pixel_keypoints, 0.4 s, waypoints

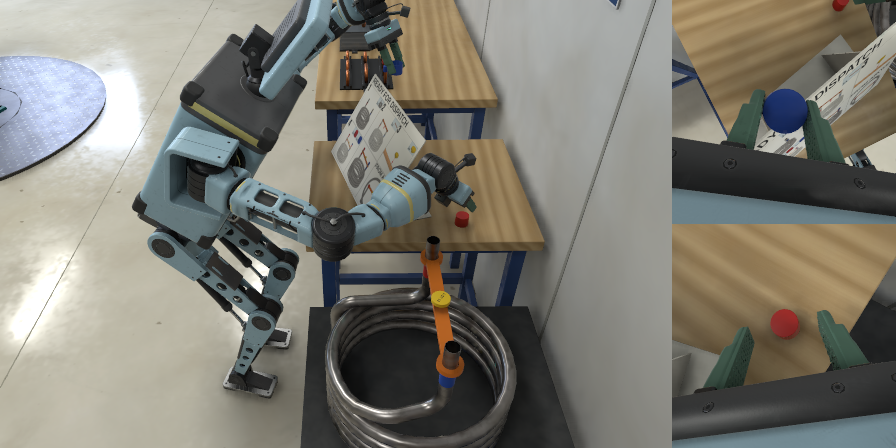R 342 -61 1520, 48 32 81, 67 46 -58, 63. L 174 -455 1614, 40 85 34, -60 52 -60, 37. Base. Camera 1027, -2 -77 -64

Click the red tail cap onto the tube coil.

R610467542612479539636499540 L543205500554269502563261498 B500500500
